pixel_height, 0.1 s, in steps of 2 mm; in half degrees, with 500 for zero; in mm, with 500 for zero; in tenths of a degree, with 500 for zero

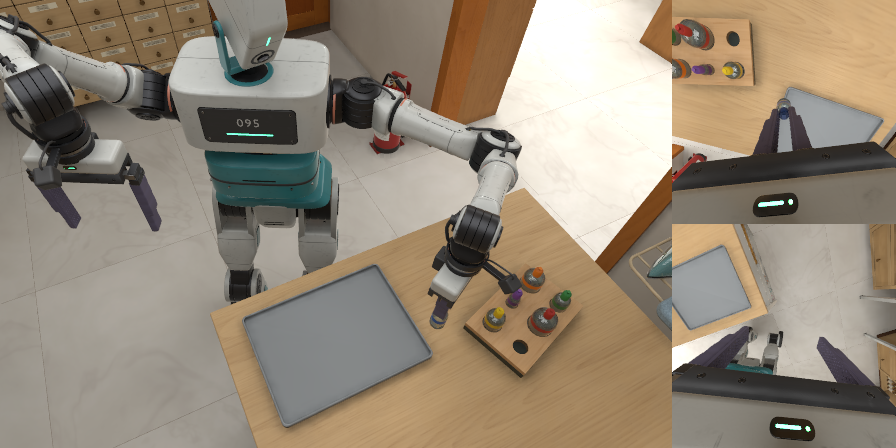R -367 641 493, 0 100 0, -100 0 4, 128. L 222 844 440, -1 100 0, -61 0 -79, 18. Base. Camera 1871, 1 80 61, 100 -1 0

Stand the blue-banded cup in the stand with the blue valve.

R113219615 L471306519500500499482 B500500500
